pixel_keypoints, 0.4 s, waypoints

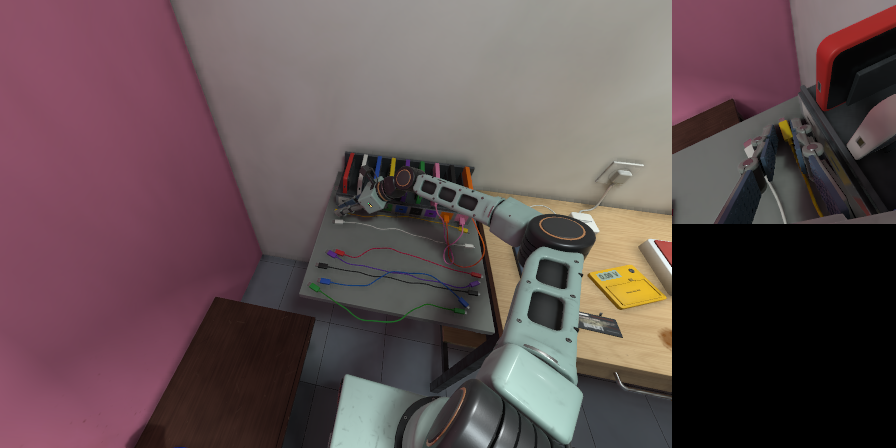R 22 -52 932, -64 24 72, 41 -69 60, 21. Base. Camera 697, 0 -65 -76

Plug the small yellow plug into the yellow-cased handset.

R531460500504482500509471500 B500500500
